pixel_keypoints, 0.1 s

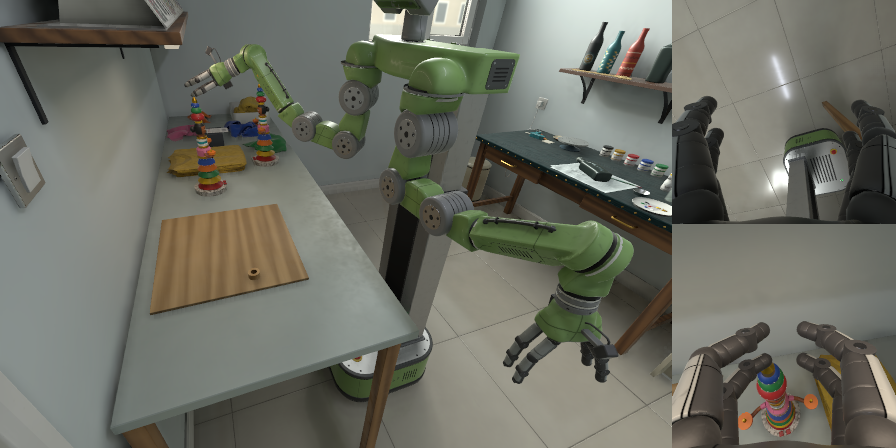R -526 -499 1166, -91 41 8, -18 -55 82, 26, tips 18 -21 147, 18 21 147, -18 21 147, -18 -21 147. L 410 271 598, 4 91 41, -100 3 3, 126, tips 18 74 147, 18 -74 147, -18 -74 147, -18 74 147. Base. Camera 664, 4 -83 -56

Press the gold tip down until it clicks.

R385271495355295495357291495t500500500i500500500m500500501r500500500 L731638500676714500754712500
